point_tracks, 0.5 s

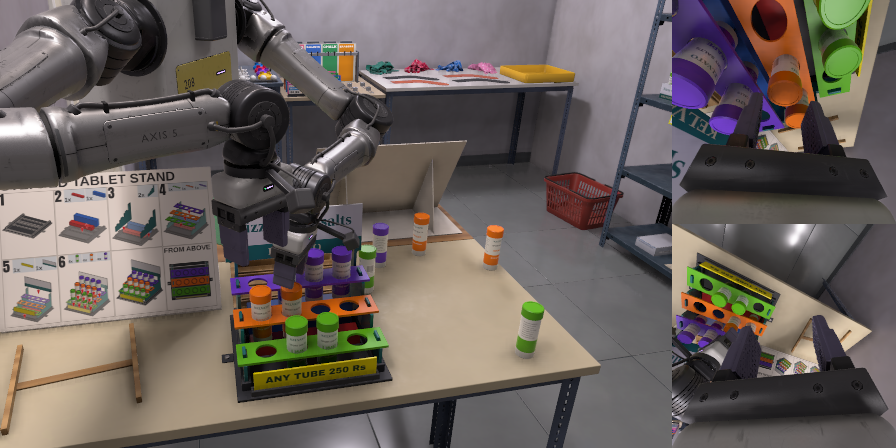R -105 26 731, -2 91 42, -63 32 -71, 60. L -86 91 1024, -18 87 45, -29 39 -87, 46. Base. Camera 695, 2 -91 -42
0: (251.0, 155.7, 0.680)
1: (276.6, 232.5, 0.759)
2: (232.3, 253.4, 0.703)
10: (298.3, 214.9, 0.970)
11: (281.8, 280.3, 0.996)
12: (294.8, 263.7, 1.053)
base: (0.000, 0.000, 0.000)

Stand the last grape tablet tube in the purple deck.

0: (251.1, 155.7, 0.680)
1: (276.8, 232.4, 0.759)
2: (232.5, 253.3, 0.702)
10: (316.7, 153.0, 0.979)
11: (300.9, 221.9, 0.995)
12: (310.3, 204.9, 1.067)
